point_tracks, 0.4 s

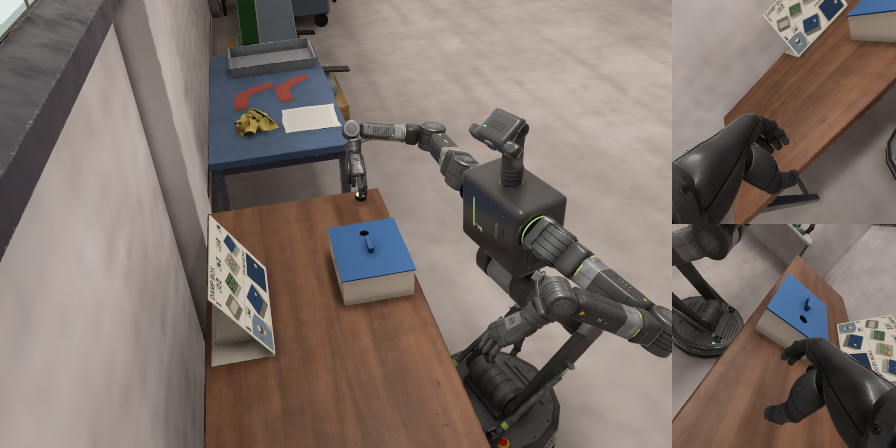R 96 -135 2271, 8 82 57, 9 57 -82, 75, tips 15 2 125, 24 92 125, 6 92 125, -10 41 66, -21 39 59. L 409 316 1475, 7 81 58, 100 -4 -7, 40, tips 15 -19 125, 21 -74 125, 4 -75 125, -12 -75 121, -28 -76 109. Base. Camera 1356, -7 -81 -58
0: (358.6, 159.6, 2.203)
1: (358.8, 181.0, 2.310)
2: (361.9, 194.0, 2.233)
3: (0.015, 0.002, 0.125)
4: (0.024, 0.092, 0.125)
5: (0.006, 0.092, 0.125)
6: (-0.010, 0.041, 0.066)
7: (-0.021, 0.039, 0.059)
10: (505.4, 316.0, 1.406)
11: (513.4, 350.8, 1.473)
12: (488.5, 351.4, 1.478)
13: (0.015, -0.019, 0.125)
14: (0.021, -0.074, 0.125)
15: (0.004, -0.075, 0.125)
16: (-0.012, -0.075, 0.121)
17: (-0.028, -0.076, 0.109)
base: (0.000, 0.000, 0.000)

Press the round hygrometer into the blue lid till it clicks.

0: (357.9, 154.2, 2.288)
1: (363.2, 174.8, 2.394)
2: (355.9, 187.3, 2.322)
3: (0.015, 0.001, 0.125)
4: (0.023, 0.091, 0.125)
5: (0.006, 0.091, 0.125)
6: (-0.010, 0.041, 0.065)
10: (505.3, 316.0, 1.406)
11: (513.4, 350.8, 1.473)
12: (488.4, 351.3, 1.478)
